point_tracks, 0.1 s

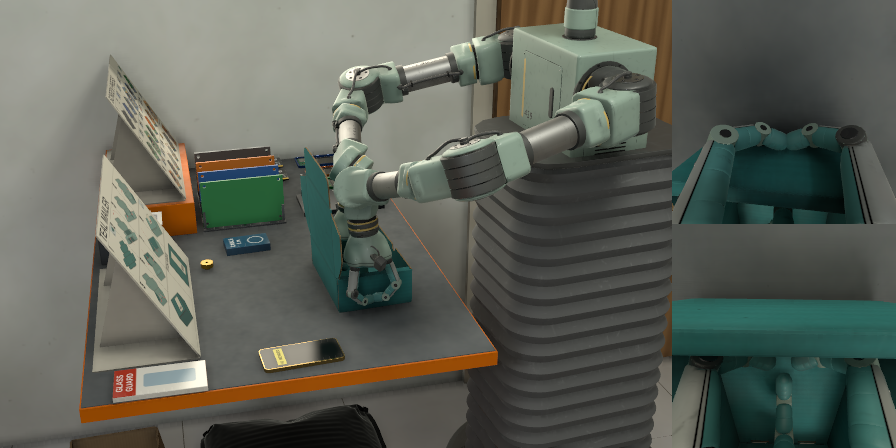R 37 105 1959, 2 91 40, 97 8 -24, 19, tips 0 -18 128, 15 8 128, -15 9 128. L 76 156 1801, 14 94 32, -70 32 -63, 6, tips 0 9 128, 6 -1 127, -14 -10 132. Base. Camera 887, -3 -91 -40
0: (351.3, 220.6, 1.910)
1: (343.2, 270.8, 1.963)
2: (360.8, 272.6, 1.954)
3: (0.000, -0.018, 0.128)
4: (0.015, 0.008, 0.128)
5: (-0.015, 0.009, 0.128)
10: (365.3, 245.4, 1.762)
11: (368.7, 304.2, 1.792)
12: (377.6, 299.2, 1.809)
13: (0.000, 0.009, 0.128)
14: (0.006, -0.001, 0.127)
15: (-0.014, -0.010, 0.132)
base: (0.000, 0.000, 0.000)

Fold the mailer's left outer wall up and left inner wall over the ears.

0: (352.8, 197.3, 1.897)
1: (342.1, 248.1, 1.952)
2: (366.0, 250.3, 1.939)
3: (0.000, -0.026, 0.133)
4: (0.022, 0.013, 0.133)
5: (-0.022, 0.013, 0.133)
10: (364.6, 247.3, 1.764)
11: (369.3, 305.7, 1.795)
12: (376.2, 301.9, 1.807)
13: (0.000, -0.004, 0.116)
14: (-0.009, 0.006, 0.112)
15: (0.011, 0.006, 0.111)
